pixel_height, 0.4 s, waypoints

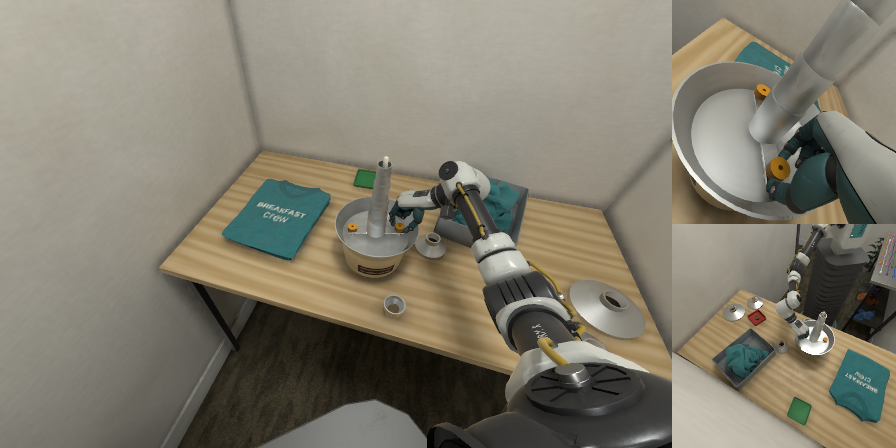R 184 605 578, -17 99 -1, -86 -14 50, 12, tips 16 27 124, 15 66 125, 6 44 73, -10 40 66, -22 39 59. Base. Head -23 46. Camera 751, 0 72 69, 100 0 0

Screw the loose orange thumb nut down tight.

R399224146499506500488t501520494i503482494m500500496r500500496l501501497 B500500500 E500500
